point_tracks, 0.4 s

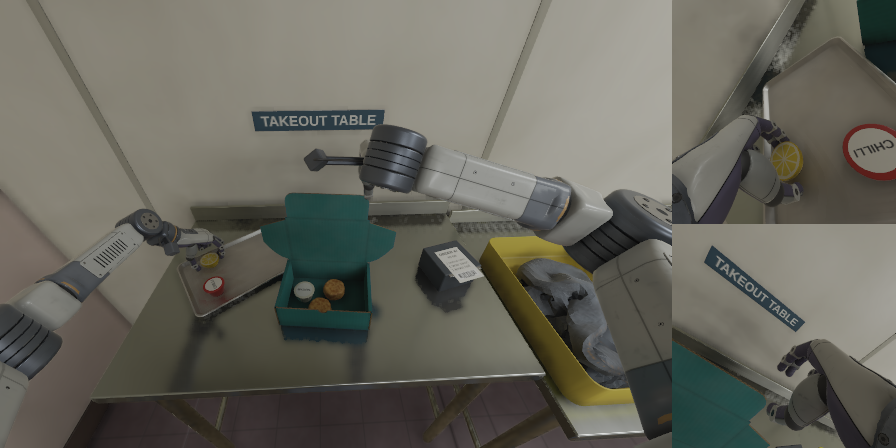R 67 -90 544, 3 44 90, 5 -90 43, 46, tips 15 16 124, 24 77 126, 7 77 125, -10 40 66, -22 39 60. L -391 112 790, 0 77 63, -63 49 -60, 56, tips 15 -11 125, 24 -82 125, 6 -81 125, -10 -40 66, -21 -39 59. Camera 614, 0 -77 -64
0: (372.3, 139.3, 0.436)
1: (366.6, 193.9, 0.530)
2: (366.6, 167.9, 0.558)
3: (0.015, 0.016, 0.124)
4: (0.024, 0.077, 0.126)
5: (0.007, 0.077, 0.125)
6: (-0.010, 0.040, 0.066)
7: (-0.022, 0.039, 0.060)
10: (194.7, 229.9, 0.714)
11: (196.4, 266.6, 0.767)
12: (219.3, 252.4, 0.813)
13: (0.015, -0.011, 0.125)
14: (0.024, -0.082, 0.125)
15: (0.006, -0.081, 0.125)
16: (-0.010, -0.040, 0.066)
17: (-0.021, -0.039, 0.059)

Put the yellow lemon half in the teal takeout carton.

0: (372.3, 139.4, 0.436)
1: (366.7, 193.8, 0.530)
2: (366.6, 168.0, 0.558)
4: (0.024, 0.077, 0.125)
6: (-0.010, 0.040, 0.065)
7: (-0.021, 0.039, 0.059)
10: (194.7, 229.7, 0.714)
11: (197.3, 265.9, 0.769)
12: (218.5, 252.7, 0.812)
13: (0.015, -0.016, 0.124)
14: (0.024, -0.077, 0.125)
15: (0.006, -0.078, 0.125)
17: (-0.021, -0.039, 0.060)
